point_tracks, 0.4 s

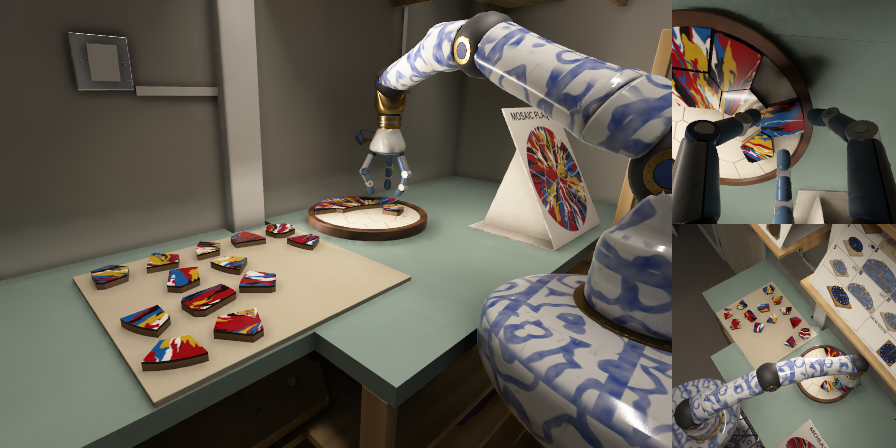R 127 -93 1000, -1 95 32, 96 -8 26, 61, tips 0 -38 147, 33 19 146, -34 19 147. Base. Camera 294, 1 -95 -32
0: (387.1, 138.9, 0.961)
1: (369.9, 187.6, 0.989)
2: (399.1, 185.8, 1.010)
3: (0.000, -0.038, 0.147)
4: (0.033, 0.019, 0.146)
5: (-0.034, 0.019, 0.147)
base: (0.000, 0.000, 0.000)

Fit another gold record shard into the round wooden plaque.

0: (379.0, 135.4, 0.930)
1: (363.4, 185.9, 0.956)
2: (390.0, 183.8, 0.980)
3: (0.000, -0.035, 0.146)
4: (0.030, 0.018, 0.146)
5: (-0.030, 0.017, 0.146)
